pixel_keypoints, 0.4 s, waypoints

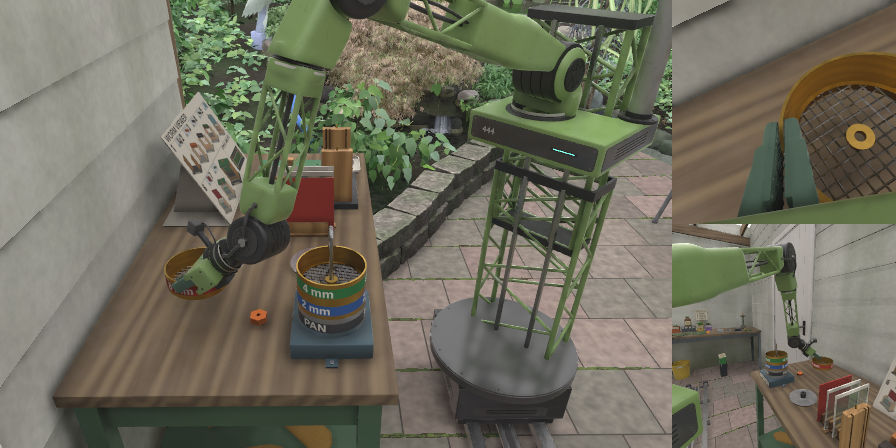R -326 129 1039, -77 44 46, 23 -48 85, 5. Base. Camera 1499, 0 -87 -50

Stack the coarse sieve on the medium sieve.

R425484426376536419379529416 B500500500
